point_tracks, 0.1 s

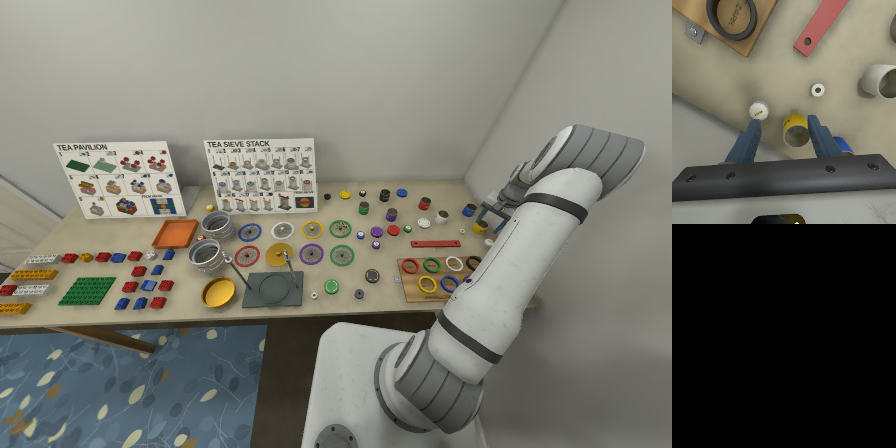R 561 3 827, 0 63 77, -66 -58 48, 56. Base. Head 8 51. Camera 731, 0 -63 -78
0: (506.1, 200.7, 0.734)
1: (497.2, 230.0, 0.809)
2: (476.9, 217.9, 0.845)
base: (0.000, 0.000, 0.000)
head: (0.144, 0.893)

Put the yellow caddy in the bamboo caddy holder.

0: (504.9, 195.5, 0.767)
1: (495.9, 224.2, 0.842)
2: (477.3, 212.2, 0.880)
